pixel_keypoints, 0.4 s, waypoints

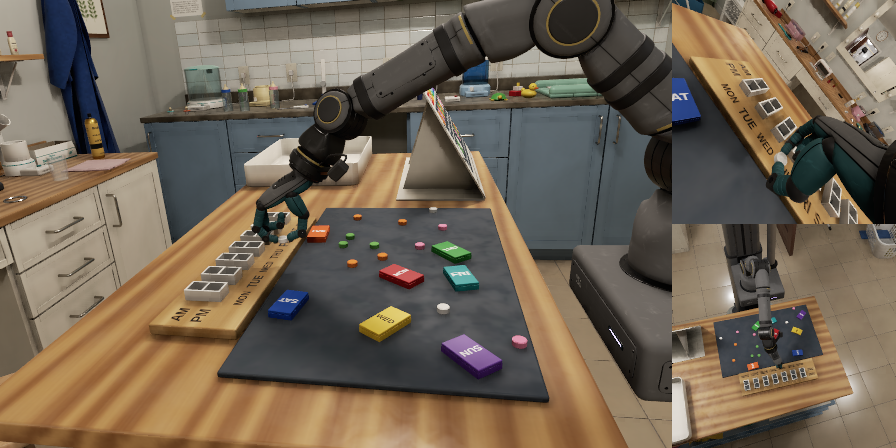R -84 29 765, 7 94 34, -100 7 1, 6, tips 14 25 91, 15 50 92, 6 37 58. Base. Camera 332, -6 -94 -34

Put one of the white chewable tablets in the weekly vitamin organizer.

R394428493411539492398540496t500501499i500497499m500500500 B500500500
